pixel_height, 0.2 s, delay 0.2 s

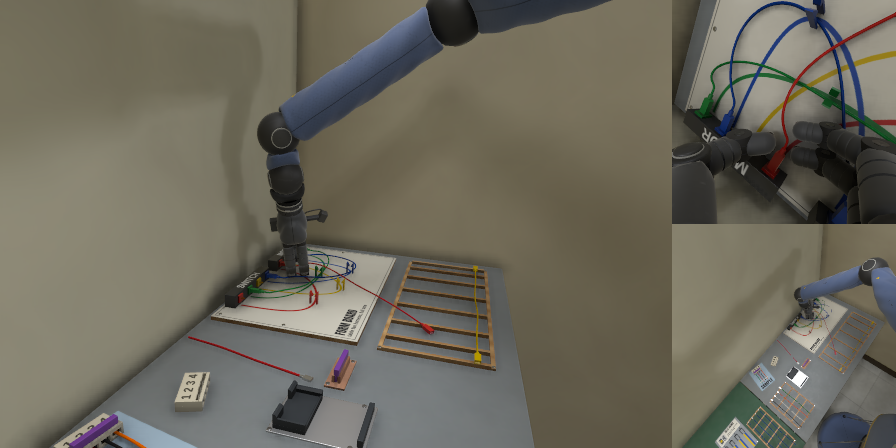R -81 421 1099, 8 92 39, 16 38 -91, 16, tips 0 -20 158, 15 18 160, -15 18 160. Base. Camera 446, 1 27 96, 100 -4 0

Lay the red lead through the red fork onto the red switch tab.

R299246080498490501501t500500500i500500500m500500500 B500500500
